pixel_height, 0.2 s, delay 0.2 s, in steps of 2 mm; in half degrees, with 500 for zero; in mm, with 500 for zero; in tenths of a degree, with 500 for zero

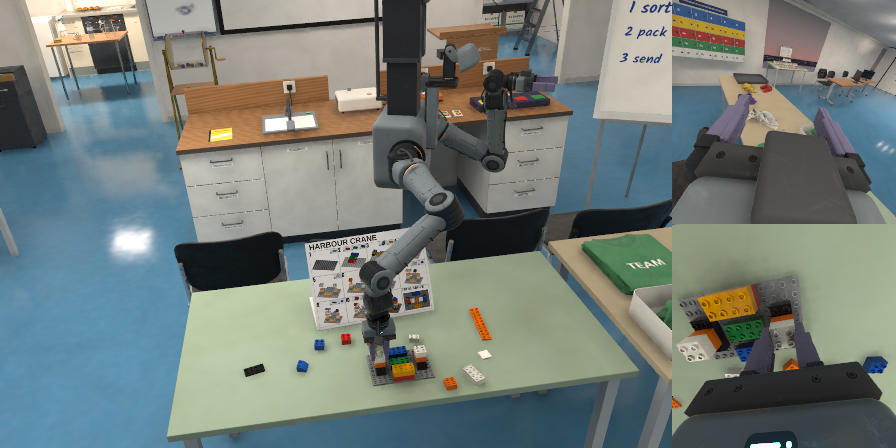R 61 1189 1262, 0 100 0, -99 0 -12, 30. L 747 593 1972, 91 -2 -42, -42 -3 -91, 94. Base. Camera 2014, -3 50 87, 100 6 0

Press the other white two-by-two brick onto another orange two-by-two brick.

R378354412500500500515 L552082711 B500500500
